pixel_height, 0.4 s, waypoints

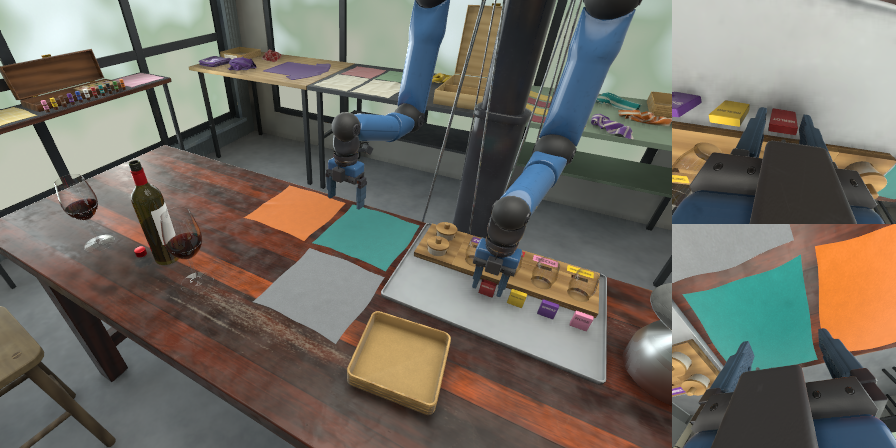R 22 598 953, 0 100 0, -80 0 60, 94. L 376 689 675, 0 100 0, -86 0 51, 49. Base. Camera 724, -1 59 81, 100 1 0

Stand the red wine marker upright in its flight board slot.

L487285035500500500493
